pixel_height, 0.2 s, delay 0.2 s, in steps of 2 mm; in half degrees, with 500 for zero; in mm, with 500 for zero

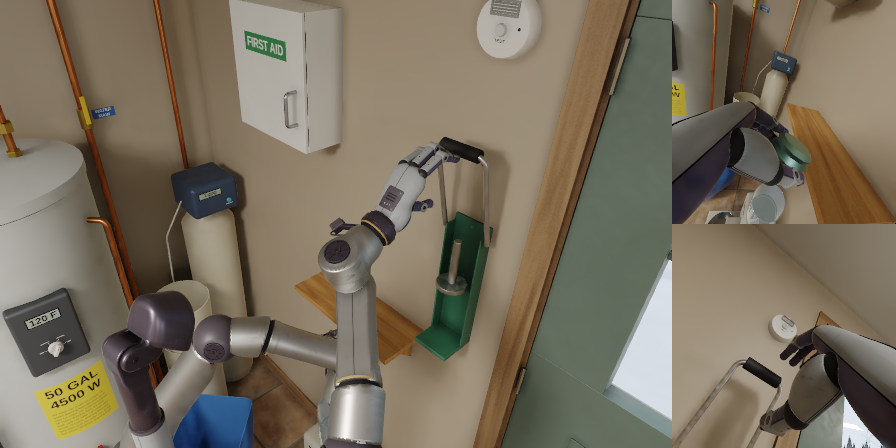R 183 405 798, 74 20 64, 15 -98 13, 84, tips 17 1 137, 27 101 138, 5 102 138, -16 102 134. L 36 936 885, 49 58 66, 79 4 -62, 60, tips 20 -23 141, 27 -103 141, 5 -96 142, -18 -116 134. Camera 1988, 0 53 85, 100 0 0

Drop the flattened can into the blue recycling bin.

R432178792500500500501t500500500i500500500m500500500r500501500 L320351495490491505485t500488499i499507501m500505500r500500500
